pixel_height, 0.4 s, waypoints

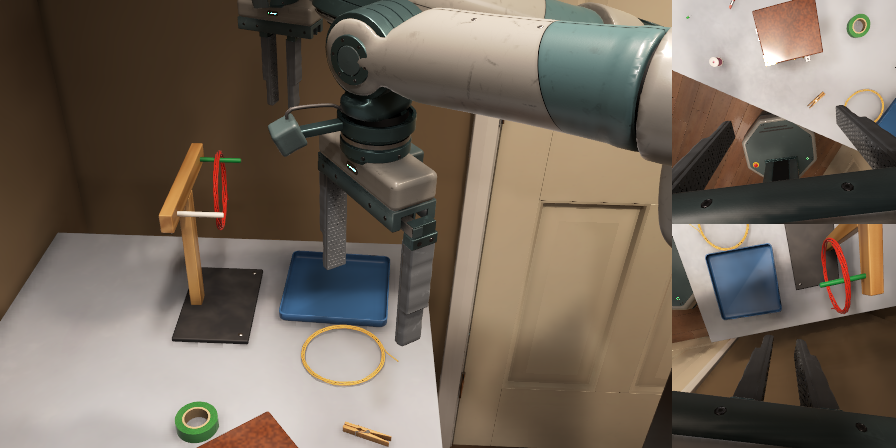R -84 499 1126, 1 100 0, -92 1 39, 27. L 39 466 573, 0 100 0, -51 0 86, 128. Camera 840, 1 56 83, 100 -1 0

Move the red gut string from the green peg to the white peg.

R210131314500450501500 L368290373500500500500
